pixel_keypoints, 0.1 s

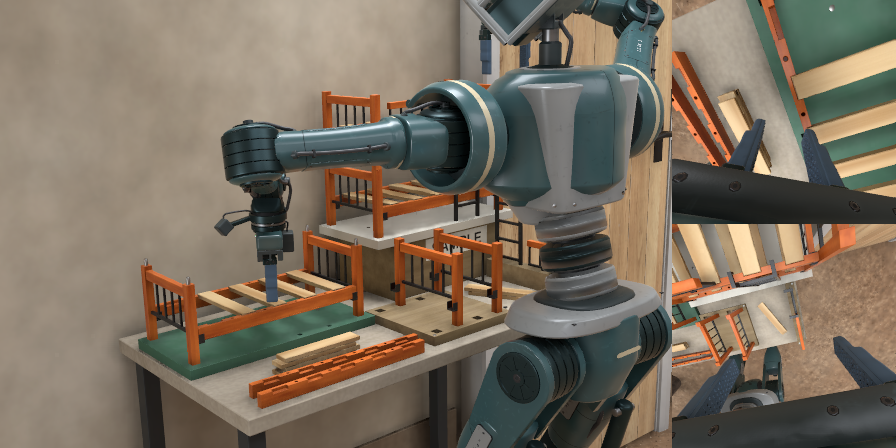R 375 -346 1945, 4 97 22, 80 -16 58, 110. L -120 126 1650, 3 97 23, -9 -23 97, 44. Base. Camera 1406, -4 -97 -23

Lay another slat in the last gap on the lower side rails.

R668182500 L443516490443602490450617491 B500500500
